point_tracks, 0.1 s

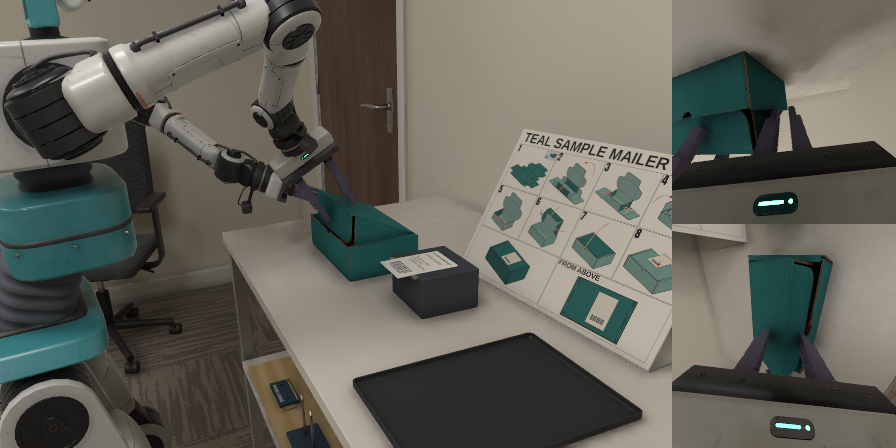R 4 -37 1167, 47 69 55, -81 59 -5, 54. L 2 -51 1298, 94 30 18, -8 -32 95, 18. Base. Camera 462, -5 -94 -33
0: (308.3, 163.2, 1.101)
1: (350.7, 195.4, 1.169)
2: (322.6, 215.9, 1.166)
10: (287.1, 185.3, 1.276)
11: (335.0, 199.2, 1.316)
12: (336.4, 203.7, 1.280)
base: (0.000, 0.000, 0.000)

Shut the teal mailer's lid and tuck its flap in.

0: (308.4, 167.4, 1.105)
1: (351.5, 199.1, 1.173)
2: (320.3, 221.3, 1.168)
10: (287.7, 189.9, 1.280)
11: (334.9, 205.0, 1.321)
12: (336.2, 209.8, 1.285)
